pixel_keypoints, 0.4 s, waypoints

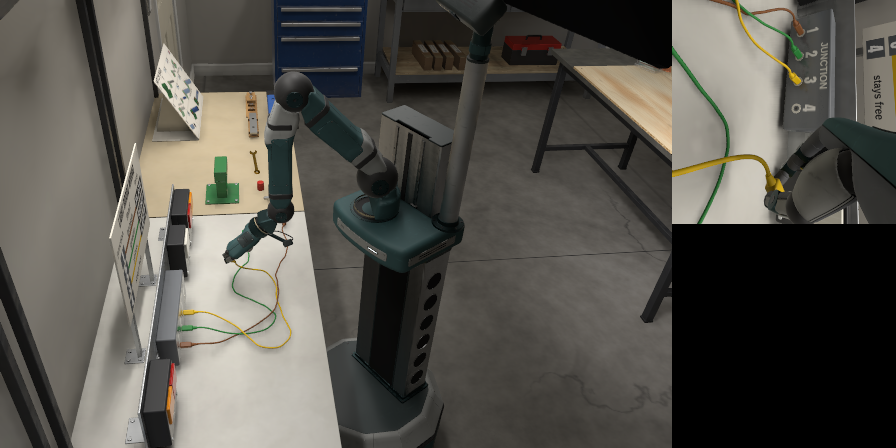R -312 101 1822, -42 37 83, -69 46 -56, 1, tips 14 36 123, 16 59 125, 7 45 63. Base. Camera 1256, 4 -81 -59

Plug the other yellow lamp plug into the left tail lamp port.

R422580430402603423401608424t502515495i503486495m500499501 B500500500
